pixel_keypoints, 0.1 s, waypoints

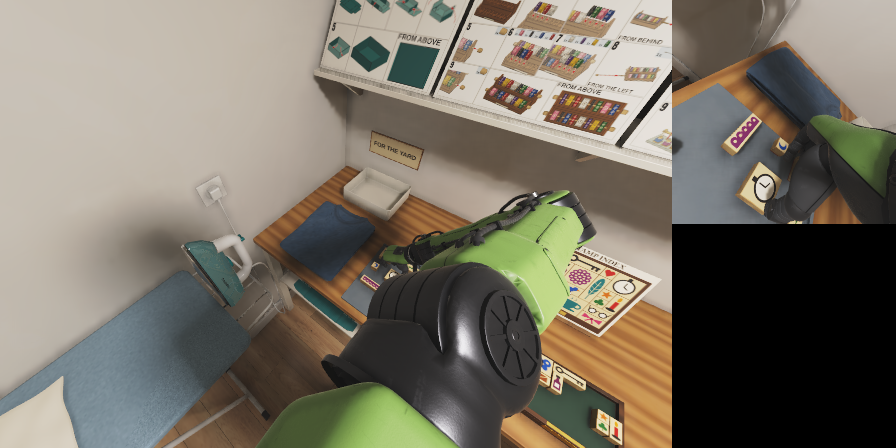R 206 162 854, 19 61 77, -78 -39 50, 36, tips 15 12 124, 15 82 125, 7 44 74, -10 40 66. Base. Head -52 49. Camera 828, 0 -66 -75

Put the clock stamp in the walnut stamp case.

R558550517565579521549565522t500498500i500502500m500500500r500500499 B500500500 E501500
